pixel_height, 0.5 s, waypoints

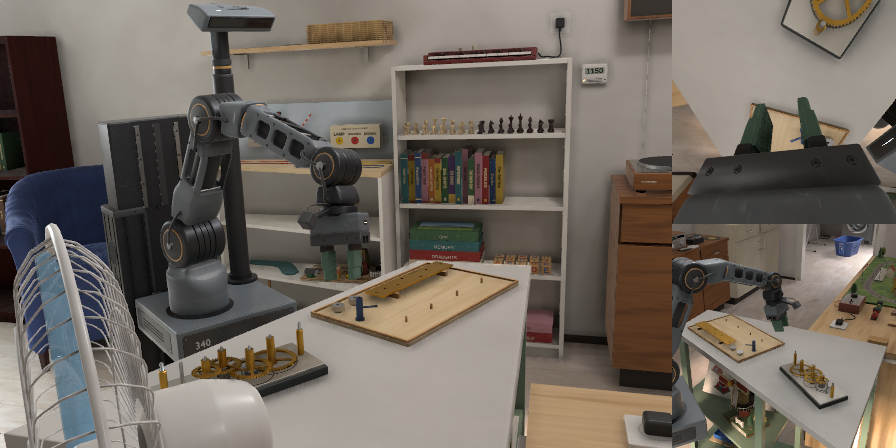R -8 367 1128, 1 96 -26, -94 10 33, 34. Base. Camera 512, -1 24 97, 100 5 0

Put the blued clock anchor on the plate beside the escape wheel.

R357266120529501502500 B500500500
